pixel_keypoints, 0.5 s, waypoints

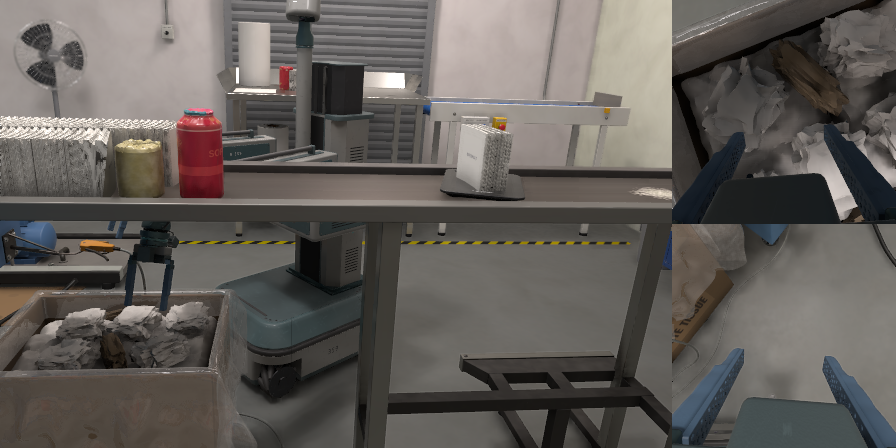R -712 22 1771, -32 94 9, -60 -27 75, 80. L -451 188 1303, -11 99 -6, -98 -10 17, 80. Camera 1152, 4 -95 -32

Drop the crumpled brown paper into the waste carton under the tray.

R291456500 L348528558327591579359603564
